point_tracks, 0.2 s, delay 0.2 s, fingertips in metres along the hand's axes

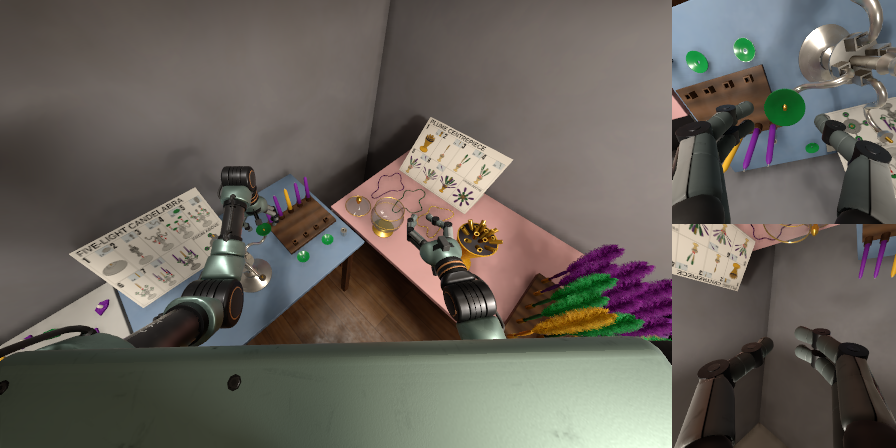R 234 -10 607, -10 -68 73, -98 21 6, 23, tips 0 -20 145, 12 20 147, -12 20 147. L -267 0 802, -3 51 86, -91 34 -23, 68, tips 0 43 146, 12 -41 147, -12 -42 147. Base. Camera 1683, 0 -54 -84
0: (441.1, 253.7, 0.519)
1: (429.4, 217.5, 0.605)
2: (413.4, 220.9, 0.608)
3 thumb: (0.000, -0.020, 0.145)
4 index: (0.012, 0.020, 0.147)
5 middle: (-0.012, 0.020, 0.147)
10: (250.7, 203.3, 0.700)
11: (248.2, 227.2, 0.792)
12: (272.4, 219.0, 0.813)
13 thumb: (0.000, 0.043, 0.146)
14 index: (0.012, -0.041, 0.147)
15 middle: (-0.012, -0.042, 0.147)
base: (0.000, 0.000, 0.000)

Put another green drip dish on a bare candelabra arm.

0: (441.1, 253.9, 0.519)
1: (429.6, 217.6, 0.605)
2: (413.4, 221.0, 0.608)
3 thumb: (0.000, -0.021, 0.145)
10: (240.2, 204.8, 0.621)
11: (241.2, 222.1, 0.731)
12: (267.7, 214.5, 0.740)
13 thumb: (0.000, 0.044, 0.146)
